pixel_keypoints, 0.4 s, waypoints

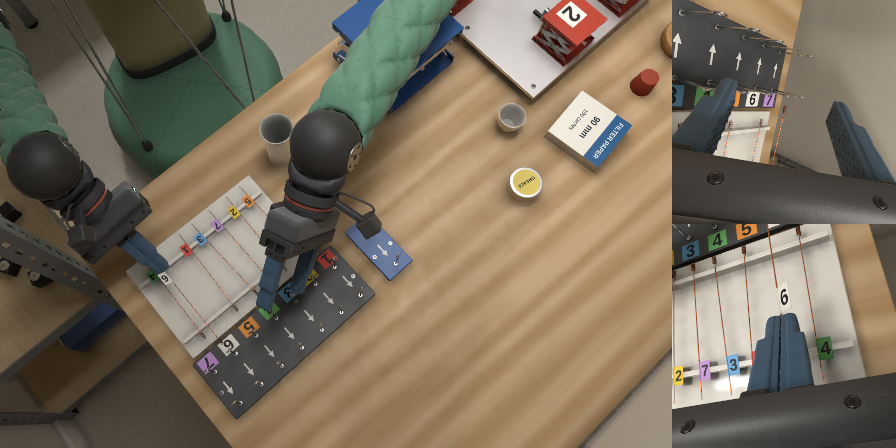R -264 59 893, 55 64 53, -74 68 -6, 0. L -72 90 811, -28 90 34, -48 17 -86, 70. Camera 1734, -1 -30 -96

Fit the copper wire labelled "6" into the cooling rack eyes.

R266484499333555499320572499 L470477500427611500464585500
